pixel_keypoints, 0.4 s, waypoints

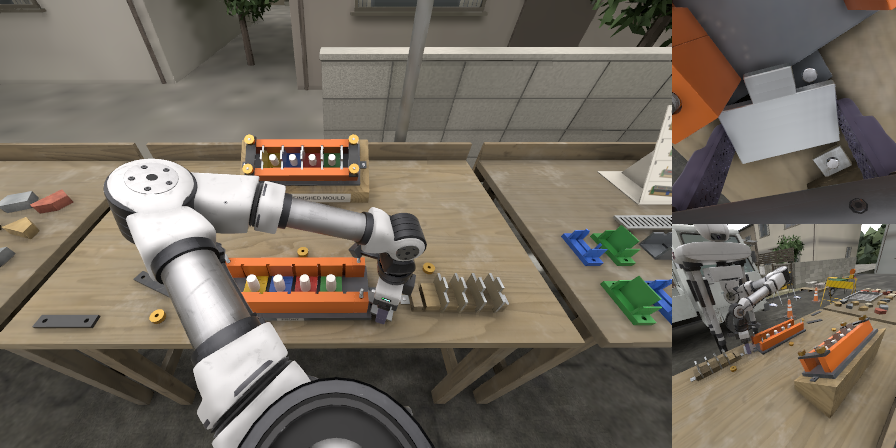R 113 180 606, -1 71 71, 34 -67 67, 75. Base. Head 0 45. Camera 571, 0 -71 -71

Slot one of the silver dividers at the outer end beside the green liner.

R557562479545633488553586475 B500500500
